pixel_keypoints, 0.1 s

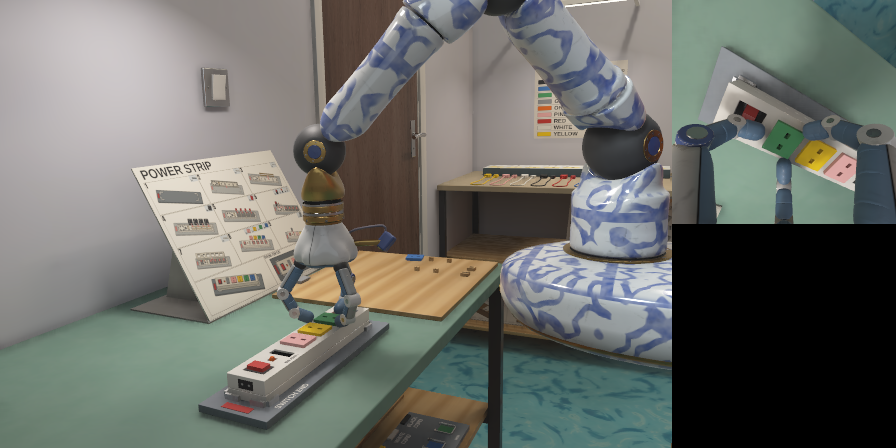R -9 143 880, 5 98 18, -47 18 -86, 45, tips 0 -31 133, 27 15 133, -27 15 133. Base. Camera 348, -4 -98 -19

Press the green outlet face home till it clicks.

R488521499504629501481651497t500500500i501501500m499501500 B500500500
